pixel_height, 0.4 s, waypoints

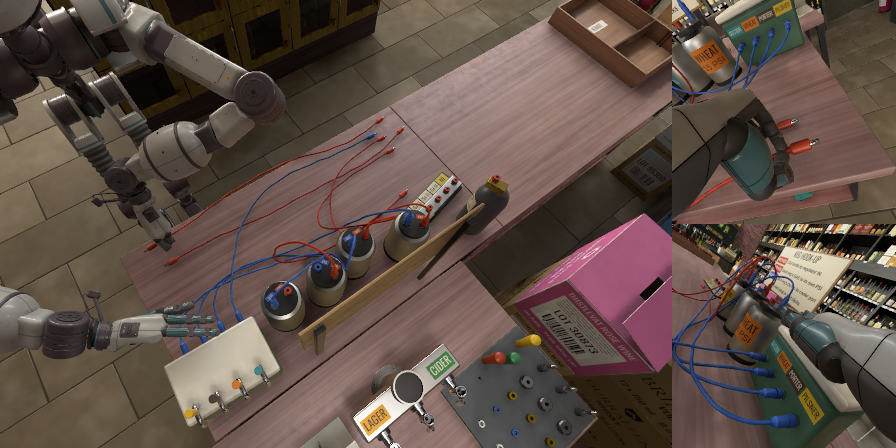R -355 1034 139, 47 88 -1, 88 -47 3, 36, tips 73 128 92, 38 178 119, 6 190 126. L -507 1160 437, -10 99 -10, -72 0 70, 0, tips 25 -47 133, 28 -64 135, 9 -54 81. Base. Camera 1184, 4 91 40, 100 -4 0

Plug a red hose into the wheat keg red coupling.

R182331150t499501500 L159235065500500500501t500492496i501508495m500498498 B500500500
